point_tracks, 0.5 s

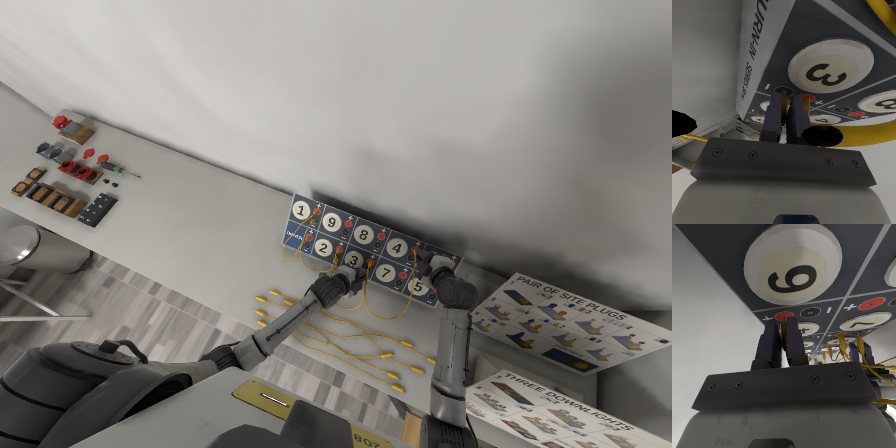R 272 102 742, -21 -43 88, -30 88 37, 11. L 89 173 811, 67 -16 72, 7 -96 -28, 11. Base. Head 20 69. Camera 912, 0 -36 -93
0: (443.2, 279.1, 0.637)
1: (422.2, 250.8, 0.736)
2: (418.0, 258.8, 0.748)
10: (337.6, 284.6, 0.725)
11: (360.9, 268.6, 0.807)
12: (360.1, 276.5, 0.816)
base: (0.000, 0.000, 0.000)
head: (0.350, 1.202)

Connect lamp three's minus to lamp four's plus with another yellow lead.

0: (441.8, 276.3, 0.652)
1: (421.2, 250.4, 0.754)
2: (418.5, 255.5, 0.761)
10: (339.1, 282.3, 0.739)
11: (361.3, 267.9, 0.824)
12: (360.7, 272.9, 0.829)
head: (0.353, 1.202)
